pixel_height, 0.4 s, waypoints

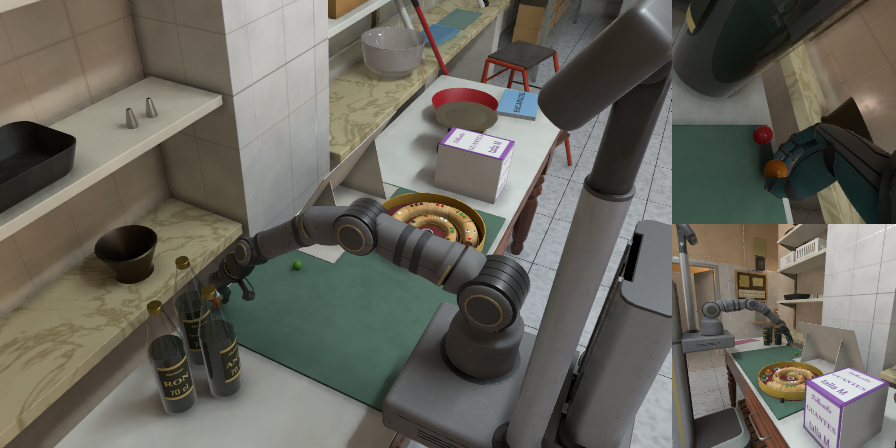R -294 1011 1009, -1 97 24, -100 0 -3, 20, tips 12 22 104, 20 54 105, 6 55 105. Base. Camera 1045, 0 61 79, 100 0 0

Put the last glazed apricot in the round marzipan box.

R232280086500506500485t501508498i499495499m500498499 B500500500
